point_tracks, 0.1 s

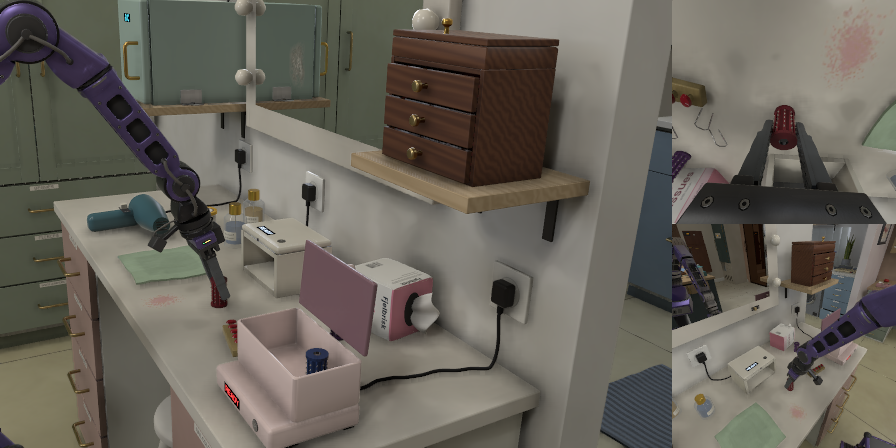R -230 130 1376, 24 86 46, -51 -29 81, 32. Camera 594, 4 -95 -31
0: (199.4, 237.2, 1.321)
1: (224.2, 293.1, 1.355)
2: (214.5, 283.4, 1.397)

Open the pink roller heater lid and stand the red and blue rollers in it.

0: (199.3, 233.7, 1.316)
1: (221.1, 286.8, 1.363)
2: (217.4, 283.1, 1.379)
